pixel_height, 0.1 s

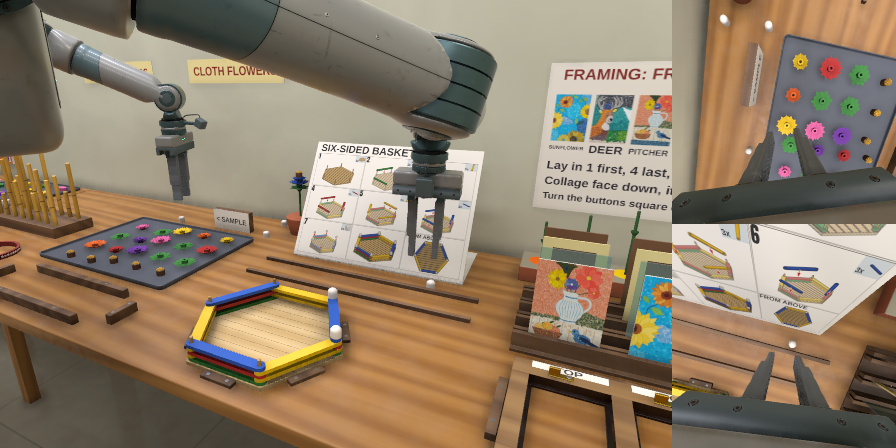R 174 349 845, -1 100 0, 94 1 -34, 35. L -435 318 1206, 0 100 0, -13 0 -99, 36. Base. Camera 440, 0 32 95, 100 1 0

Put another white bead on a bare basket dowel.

R431256071500505499478 L181193122 B500500500
